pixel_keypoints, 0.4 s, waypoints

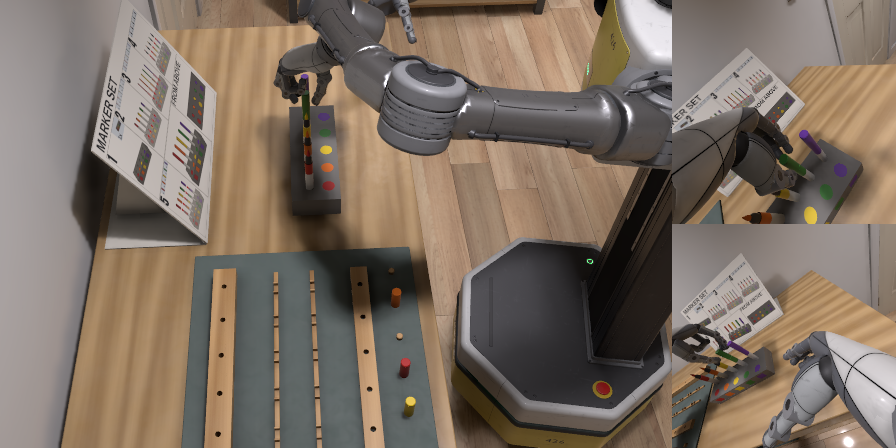R 101 -386 1588, -10 97 -23, -88 2 47, 104, tips 9 -10 133, 25 112 135, 6 113 135, -11 113 131. L -59 -248 1463, 1 61 79, 95 25 -20, 24, tips 15 -31 134, 26 -71 136, 7 -71 135, -11 -45 68. Base. Camera 1145, 0 -62 -78

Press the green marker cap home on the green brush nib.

R551150500574219500520230500i500500500m500500500r500500500 L464223491481302490456294492t500500500i499500500m500499500r500502504 B500500500
